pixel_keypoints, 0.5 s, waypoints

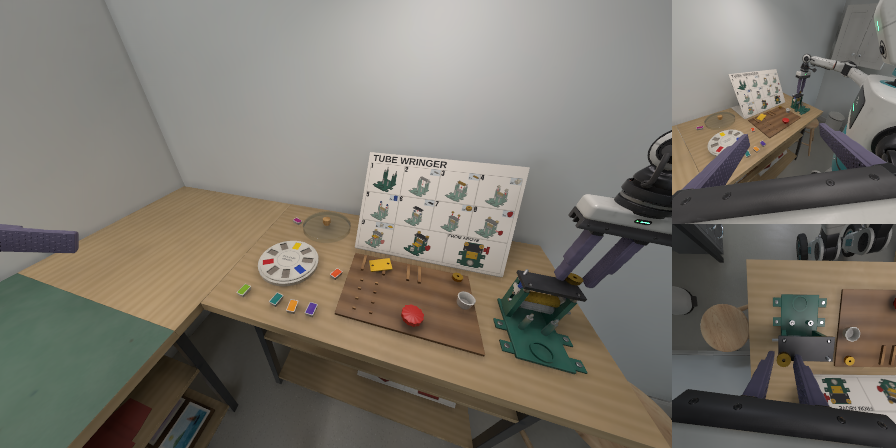R 489 106 457, 0 81 59, -91 -25 34, 35. L -277 41 194, 86 10 50, 45 30 -84, 128. Base. Camera 487, 0 -81 -58

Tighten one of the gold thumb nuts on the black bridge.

R780507501743581508730573493 L060568498 B500500500
